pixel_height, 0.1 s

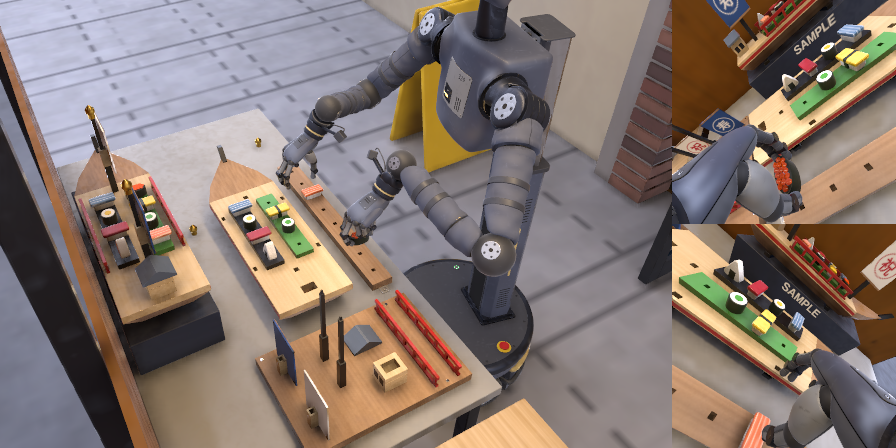R -119 1117 1428, -1 100 0, -87 -1 -49, 68, tips 15 5 124, 23 88 125, 6 88 125, -10 41 66, -21 39 60. L 45 1104 1177, 0 100 0, 87 0 49, 43, tips 15 -16 124, 24 -73 125, 6 -76 125, -10 -41 57, -22 -41 51. Base. Camera 1205, -1 67 74, 100 1 0

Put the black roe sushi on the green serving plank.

R308181061500500499501t500500500i500500500m500500500r500500500l500500500 L344220128500500500485t501483497i499508498m500510497r500499500l501501500 B500500500
